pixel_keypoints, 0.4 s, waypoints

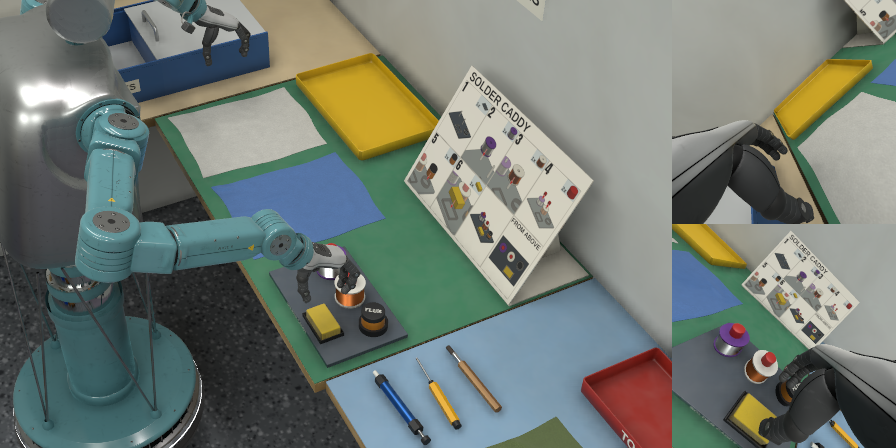R -21 123 1910, 0 74 67, 90 -29 31, 56, tips 15 11 124, 21 82 125, 4 82 125. L -257 -395 2417, 2 74 68, -89 33 -33, 73, tips 15 -3 124, 21 -90 126, 4 -91 125. Base. Camera 1475, 0 -74 -67

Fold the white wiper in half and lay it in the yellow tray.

R503468531484547529522529530t500499500i500501500m500501500 L384191503376264505405250501t501487499i500510499m500508500 B500500500
